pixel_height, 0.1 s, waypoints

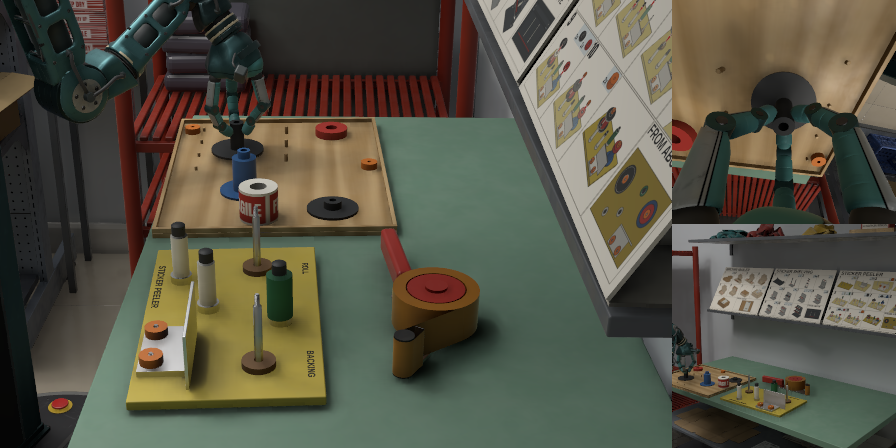R -166 626 1652, 0 100 0, -95 0 30, 18, tips 0 -18 152, 15 9 152, -15 9 152. Base. Camera 688, 0 44 90, 100 -1 0

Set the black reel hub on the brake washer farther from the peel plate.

R240106099500501500486t500511495i486492493m513493493 B500500501
